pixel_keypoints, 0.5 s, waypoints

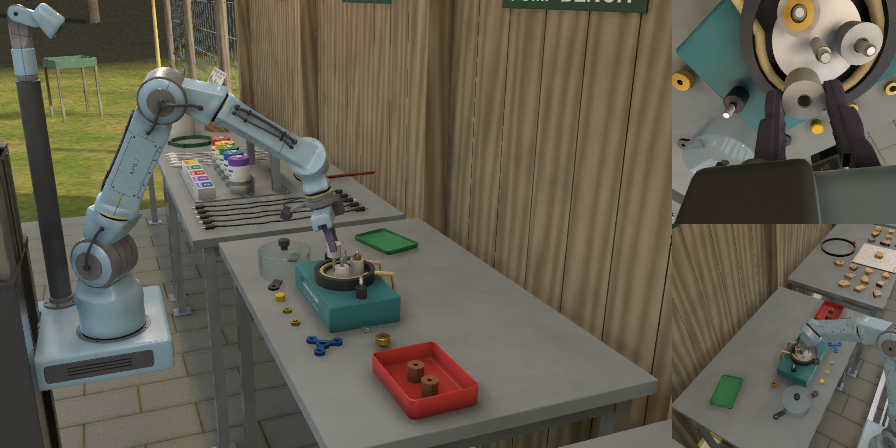R -5 38 1550, 28 92 29, -9 32 -94, 29. Base. Camera 671, -1 -95 -32

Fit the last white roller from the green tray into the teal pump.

R481472507498540504496549510 B500500500
